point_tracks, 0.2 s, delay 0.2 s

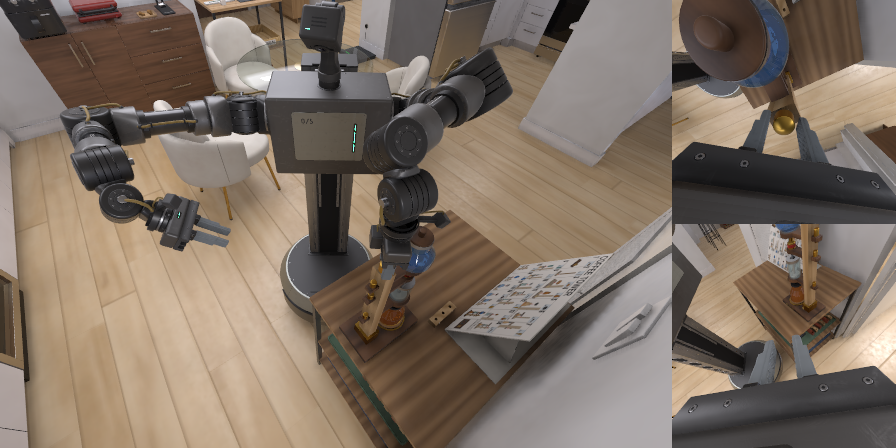R -266 30 715, 79 34 52, 9 77 -63, 24. L 106 88 644, -3 64 77, -4 76 -64, 37. Base. Camera 953, 2 -64 -77
0: (167.9, 218.2, 0.652)
1: (223.7, 228.5, 0.729)
2: (221.0, 243.2, 0.701)
10: (395.5, 228.7, 0.552)
11: (385.9, 275.9, 0.626)
12: (384.1, 253.0, 0.662)
base: (0.000, 0.000, 0.000)

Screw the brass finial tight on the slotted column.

0: (168.0, 218.3, 0.653)
1: (223.7, 228.5, 0.729)
2: (221.0, 243.3, 0.701)
10: (395.3, 228.6, 0.553)
11: (396.2, 272.0, 0.633)
12: (374.4, 256.5, 0.656)
